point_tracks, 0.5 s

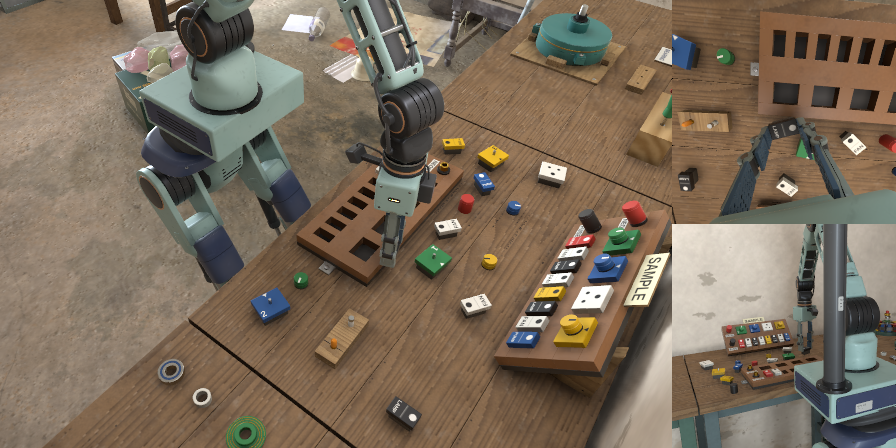R 97 36 914, -1 68 73, 30 -70 65, 45. Base. Camera 777, 2 -68 -74
0: (398.1, 193.6, 0.826)
1: (386.8, 257.4, 0.893)
2: (395.4, 230.5, 0.935)
base: (0.000, 0.000, 0.000)

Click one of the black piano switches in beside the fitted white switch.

0: (390.2, 146.8, 0.900)
1: (370.1, 198.7, 0.985)
2: (397.6, 194.6, 0.993)
